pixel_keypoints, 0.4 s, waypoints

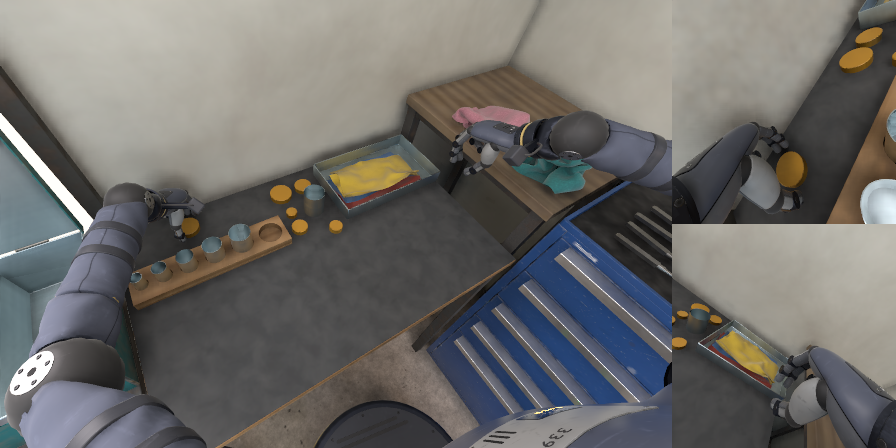R 276 -132 692, -18 44 88, -48 -82 31, 23, tips 15 28 125, 24 66 126, 6 65 125, -10 40 66, -21 39 60. L -360 -1 770, -7 60 80, 5 80 -60, 65, tips 15 -7 124, 24 -86 126, 7 -87 126, -10 -40 66, -21 -39 60. Base. Camera 665, 8 -60 -80

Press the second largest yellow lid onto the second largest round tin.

R660349500632421499619395501t500499500i500500500m500500500r500500500l500500500 L336452511348522513355483506t500498500i500501500m500502500r500500500l499499499 B500500500
